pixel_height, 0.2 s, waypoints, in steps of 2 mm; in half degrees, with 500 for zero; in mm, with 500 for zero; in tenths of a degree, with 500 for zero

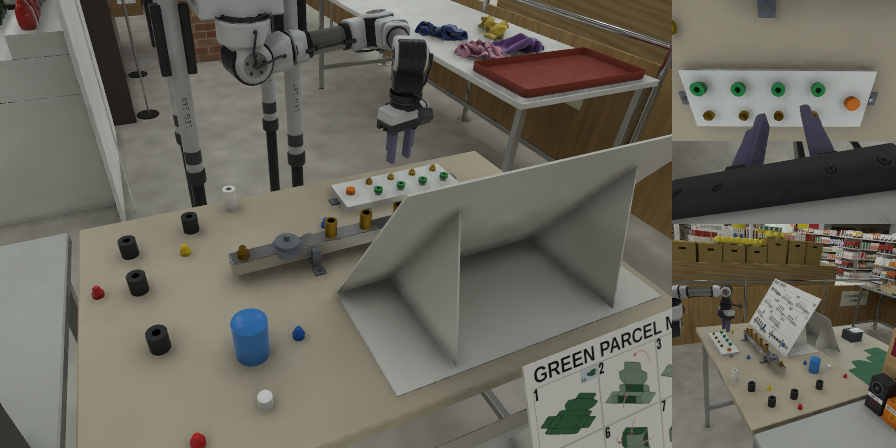R 155 528 979, -1 100 0, -81 0 -59, 37. Base. Camera 1482, 1 60 80, 100 -2 0

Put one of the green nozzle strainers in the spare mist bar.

R427159465500497499500 B500500500
